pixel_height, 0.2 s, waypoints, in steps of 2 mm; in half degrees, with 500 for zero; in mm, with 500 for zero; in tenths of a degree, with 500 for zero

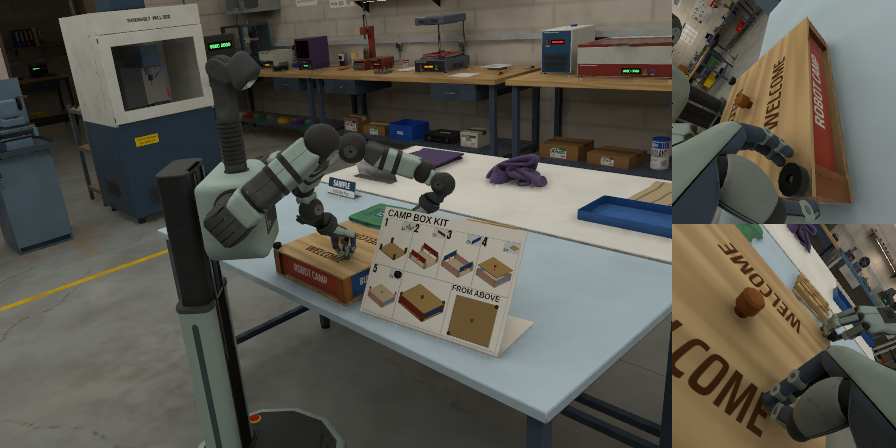R -46 708 1663, 1 100 0, 86 -1 51, 0, tips 9 35 101, 19 38 104, 4 43 105, -9 35 51. L 169 702 1735, 0 100 0, 97 0 -25, 46, tips 13 -10 104, 20 -68 105, 6 -69 105, -8 -34 54. Base. Camera 1613, -3 34 94, 99 10 0

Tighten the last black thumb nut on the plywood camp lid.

R344256451500500501501t499501500i501502500m500501501r500500500 L413237456500500500501t500500500i500500500m500500500r500500501 B500500500
